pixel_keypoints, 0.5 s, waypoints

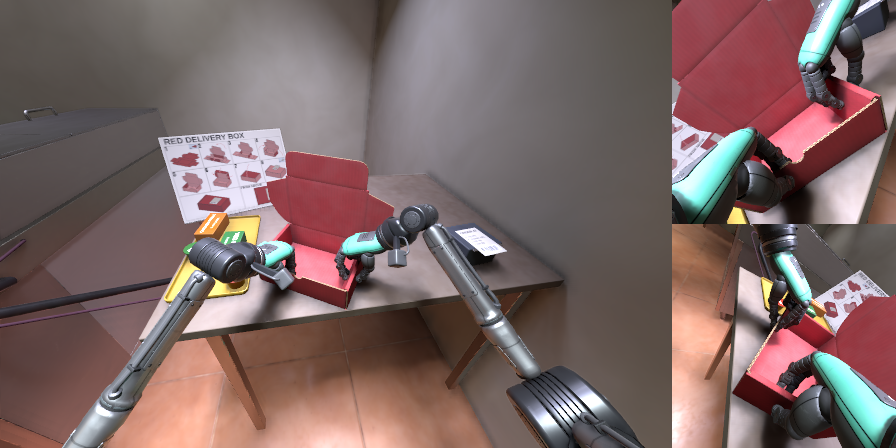R 42 127 548, -6 81 58, -92 -27 28, 17, tips 15 33 123, 23 64 125, 6 65 125, -10 42 59, -22 40 53. L -118 128 543, 5 71 70, -38 66 -65, 0, tips 15 -40 124, 24 -51 126, 6 -51 124, -10 -43 56, -22 -41 51. Base. Head -10 26. Camera 1287, 3 -83 -56

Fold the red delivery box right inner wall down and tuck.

R508520537523581507506577521t500500500i500501500m500502500r500500501l500500500 L440536520447590509454576518t507460477i492523488m499518489r500501500l501501500 B500500500 E501501
